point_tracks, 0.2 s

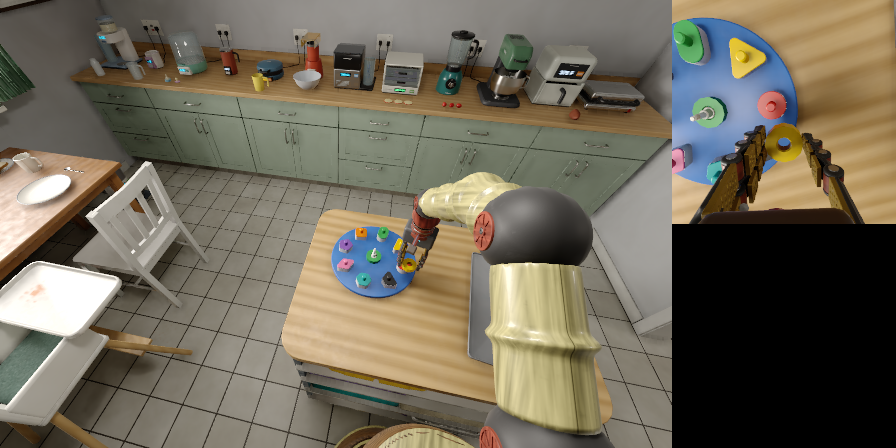R 253 129 938, 0 66 75, 88 35 -32, 46. Base. Camera 915, 0 -66 -75
0: (416.9, 239.2, 0.848)
1: (399.9, 257.1, 0.948)
2: (418.8, 264.9, 0.927)
base: (0.000, 0.000, 0.000)

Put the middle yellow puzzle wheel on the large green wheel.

0: (400.4, 230.0, 0.873)
1: (386.1, 248.8, 0.972)
2: (402.2, 254.9, 0.956)
